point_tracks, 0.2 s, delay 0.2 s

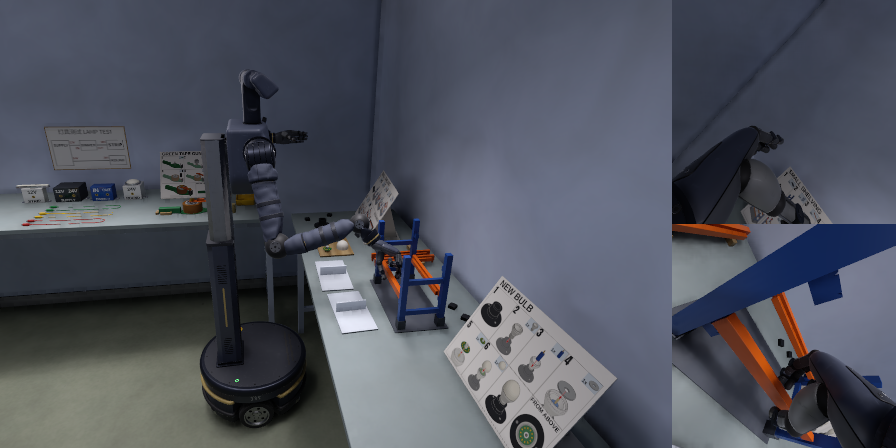R 199 188 1480, 7 99 -11, 98 -5 18, 32, tips 15 24 125, 24 70 126, 6 71 125, -10 40 65, -21 39 58. L -197 -472 2207, 88 25 -40, -47 41 -78, 96, tips 15 12 123, 21 -106 124, 4 -106 125, -13 -107 122, -28 -104 102. Base. Camera 855, 3 -92 -38
0: (386.9, 241.9, 1.494)
1: (382.9, 275.3, 1.475)
2: (396.5, 274.2, 1.485)
3: (0.015, 0.024, 0.125)
4: (0.024, 0.070, 0.126)
5: (0.006, 0.071, 0.125)
6: (-0.010, 0.040, 0.065)
7: (-0.021, 0.039, 0.058)
10: (280.4, 132.3, 2.255)
11: (292.8, 138.6, 2.162)
12: (304.4, 133.3, 2.252)
13: (0.015, 0.012, 0.123)
14: (0.021, -0.106, 0.124)
15: (0.004, -0.106, 0.125)
16: (-0.013, -0.107, 0.122)
17: (-0.028, -0.104, 0.102)
base: (0.000, 0.000, 0.000)

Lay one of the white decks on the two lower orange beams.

0: (385.7, 232.0, 1.486)
1: (381.3, 265.4, 1.467)
2: (395.2, 264.5, 1.476)
3: (0.016, 0.023, 0.125)
4: (0.024, 0.071, 0.125)
7: (-0.021, 0.039, 0.060)
